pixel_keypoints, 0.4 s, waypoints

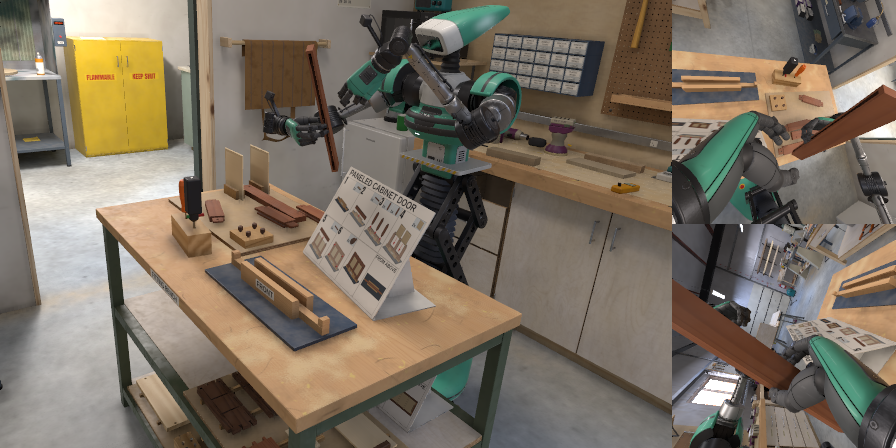R -38 -310 1687, 98 -11 -18, -8 58 -81, 43, tips 17 23 125, 23 81 126, 3 80 126, -10 40 66, -21 39 60. L 48 -366 1507, -13 13 98, 73 -66 18, 45, tips 15 -17 125, 24 -77 125, 6 -77 125, -10 -40 66, -22 -39 60. Base. Camera 700, 6 -93 -37

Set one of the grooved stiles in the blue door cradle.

R472357477505324474506331479t501532489i499482497m501483496r500500500l500500500 L529298503528288497513310506t500501500i500500500m500500500r500500499l501500500
